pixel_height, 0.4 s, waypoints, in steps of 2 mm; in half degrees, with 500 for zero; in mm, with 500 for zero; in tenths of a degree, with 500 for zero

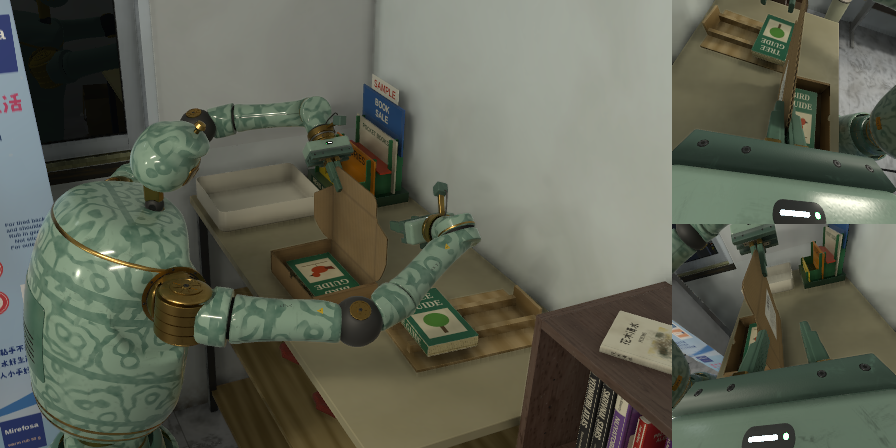R 169 854 1654, -42 33 84, 89 -1 45, 44. L 28 852 1840, 34 63 -69, -90 0 -44, 2. Base. Camera 1877, 1 46 89, 100 -2 0

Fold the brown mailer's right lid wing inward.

R398237497500500500500 L340185513500500500498 B500500500
